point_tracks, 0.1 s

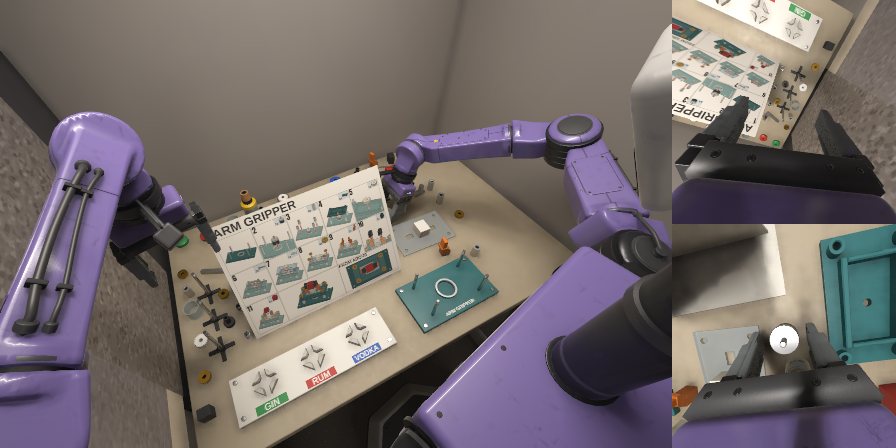R 156 -39 947, -24 73 64, -44 -67 60, 60. L -249 57 497, 7 64 76, -80 49 -34, 94. Base. Camera 747, -7 -64 -77
0: (400.0, 178.2, 0.871)
1: (392.5, 218.7, 0.923)
2: (378.7, 202.2, 0.971)
10: (141.1, 208.0, 0.405)
11: (146.4, 277.7, 0.477)
12: (214.6, 240.1, 0.516)
base: (0.000, 0.000, 0.000)

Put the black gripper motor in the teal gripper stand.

0: (399.8, 180.4, 0.877)
1: (392.2, 220.4, 0.930)
2: (378.6, 203.9, 0.978)
10: (140.9, 208.3, 0.405)
11: (146.3, 277.9, 0.477)
12: (214.6, 240.3, 0.516)
